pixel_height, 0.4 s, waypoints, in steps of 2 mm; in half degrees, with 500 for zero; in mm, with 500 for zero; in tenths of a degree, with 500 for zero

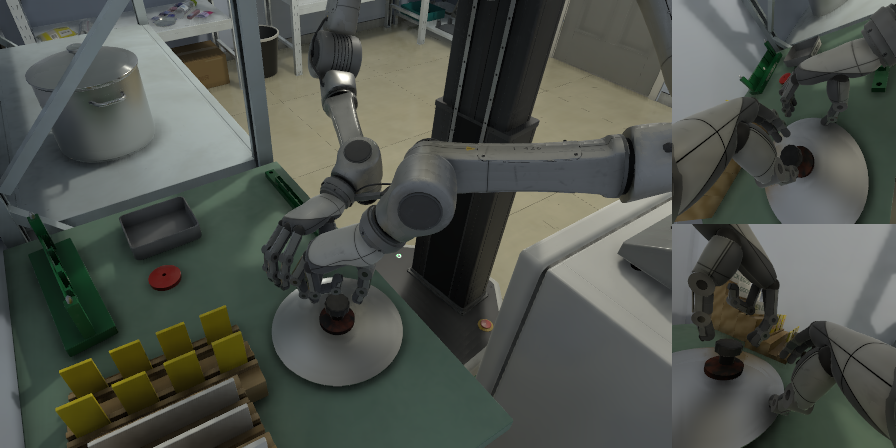R -59 590 531, -16 81 -56, -73 -48 -49, 61, tips 12 12 133, 25 90 136, 6 89 135, -11 90 131. L -2 550 467, 1 100 -2, 99 -1 -13, 47, tips 13 -19 134, 26 -82 135, 7 -83 135, -11 -45 68. Base. Camera 1476, 0 66 75, 100 0 0

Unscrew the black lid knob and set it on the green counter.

R300279441500500501507t499494501i500500500m500500500r500500500 L335291464502595499499t500500500i500501500m500500500r500501503 B500500500
